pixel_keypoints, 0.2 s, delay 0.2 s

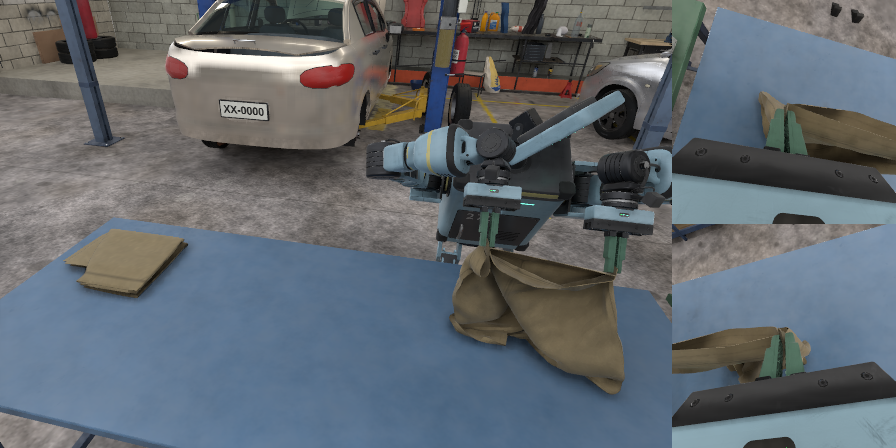R 327 37 882, -12 99 -7, -98 -11 16, 6. L 570 89 839, -14 99 -6, -98 -13 17, 3. Base. Camera 1588, 2 -86 -51

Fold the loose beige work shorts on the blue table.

R654422515656502509641499510 L779444519772527511780529513 B500500500
